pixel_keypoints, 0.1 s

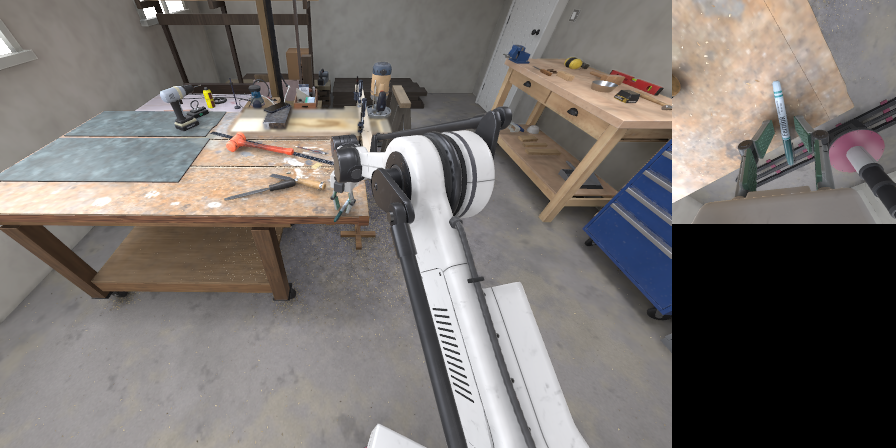R 26 -61 961, 0 70 71, 91 29 -29, 32. Base. Head 23 45. Camera 649, 0 -71 -71

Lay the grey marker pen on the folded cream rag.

R506436500504474495508475505 B500500500
